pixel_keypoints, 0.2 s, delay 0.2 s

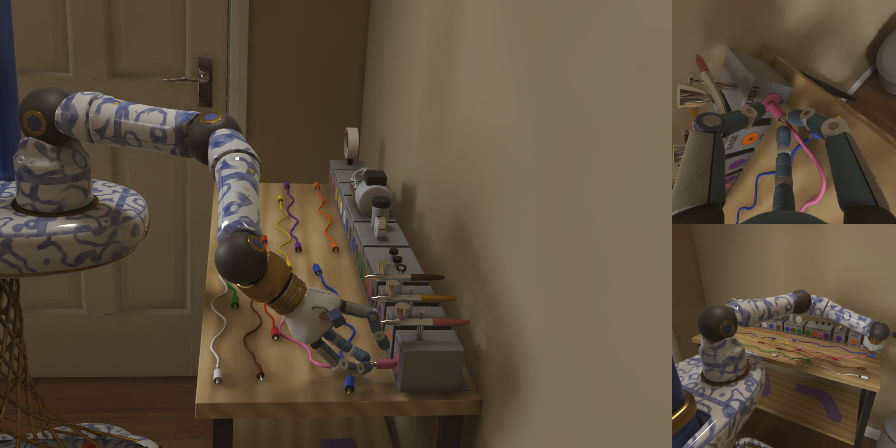R 46 203 1215, 72 61 32, -68 70 20, 24, tips 0 -33 147, 12 7 147, -12 6 147. Base. Camera 660, 6 -93 -35

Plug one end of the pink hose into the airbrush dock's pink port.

R469641506539684504524711504t500503499i496498498m504499498 B500500501
